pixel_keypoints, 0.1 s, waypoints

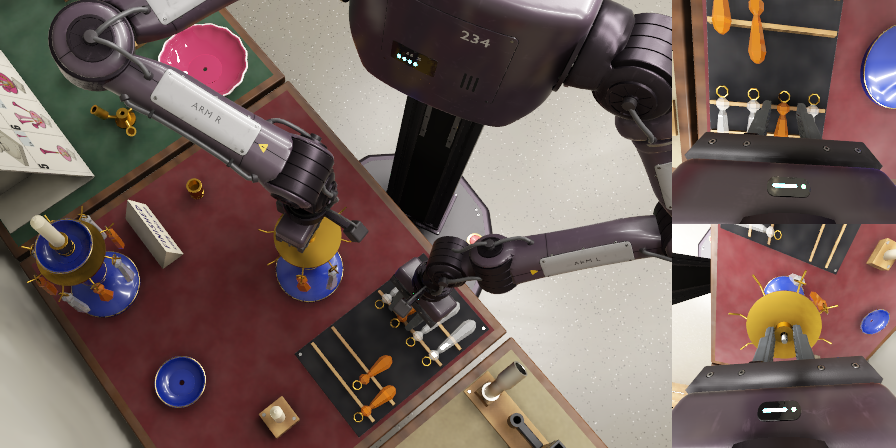R -46 13 1217, -2 33 94, -48 83 -30, 25. L 125 166 1376, -28 50 82, -62 -74 24, 36. Base. Camera 1387, 2 -33 -95

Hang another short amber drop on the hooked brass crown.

R470473499474503496468519503 L591594508556617508576653508 B500500500
